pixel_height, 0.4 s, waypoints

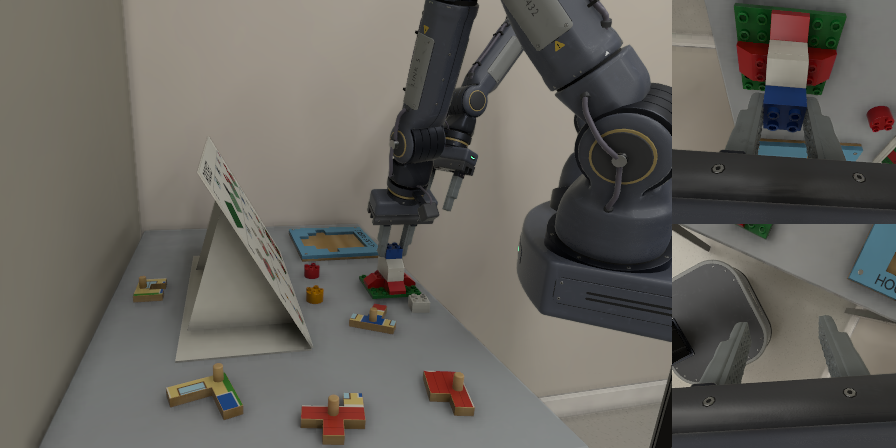R 223 223 973, -25 94 -23, -67 0 74, 56. L 118 282 823, -7 94 34, -98 0 -21, 31. Base. Camera 367, 1 28 96, 100 -4 0

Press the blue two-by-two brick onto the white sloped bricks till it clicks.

R434201144501500499500 L391247086500501500525 B500500500
